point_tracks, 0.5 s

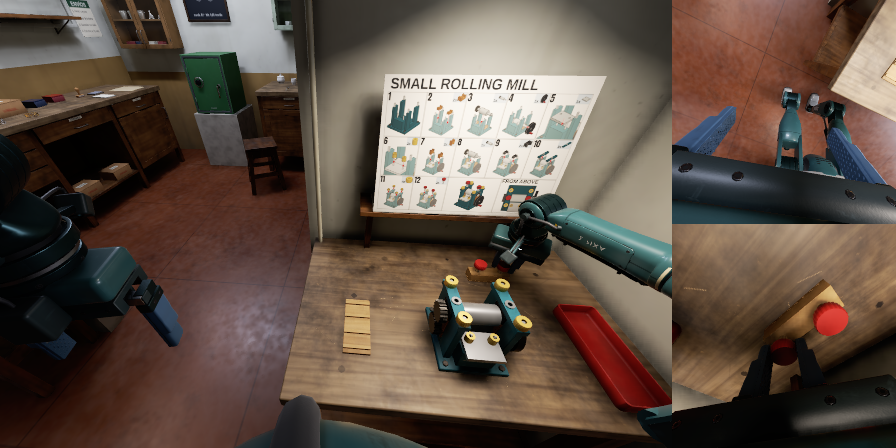R 446 110 667, 13 65 75, -82 -35 45, 29. L -251 133 288, 0 79 61, 99 -8 9, 110. Base. Camera 551, 0 -79 -61
0: (522.2, 236.7, 0.578)
1: (513.2, 268.4, 0.656)
2: (492.7, 260.6, 0.678)
10: (41.1, 266.8, 0.214)
11: (176.0, 332.0, 0.294)
12: (54.2, 345.5, 0.282)
base: (0.000, 0.000, 0.000)

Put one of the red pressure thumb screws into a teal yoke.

0: (531.7, 220.8, 0.549)
1: (514.6, 253.5, 0.634)
2: (505.3, 250.3, 0.643)
